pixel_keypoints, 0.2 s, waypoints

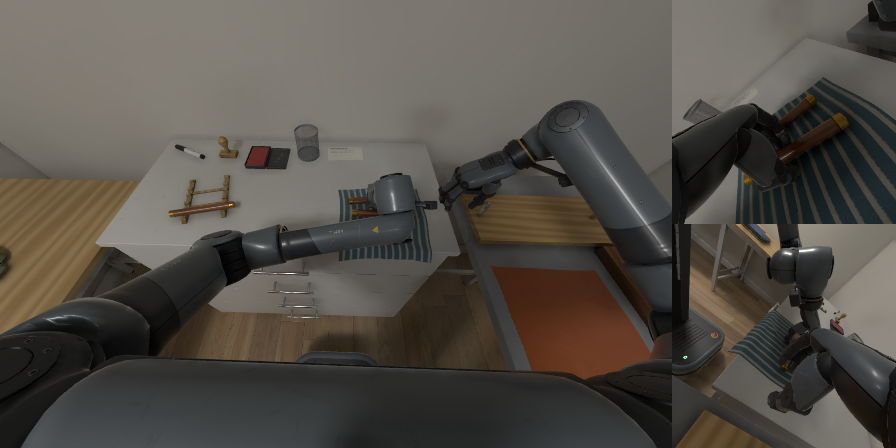R 309 -50 556, 0 58 82, -100 -2 1, 43, tips 17 17 124, 26 77 125, 6 76 124, -13 40 67. L 129 -34 657, 0 57 82, 1 82 -57, 33, tips 17 -20 123, 26 -72 124, 6 -68 124, -13 -40 66. Base. Head 2 55. Camera 1394, 0 -57 -82

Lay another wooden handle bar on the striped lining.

R649412501633469501611468501t500500500i500500500m500501500r500499499 L550436497544489501542472494t500495500i500499500m500501500r500500500 B500500500
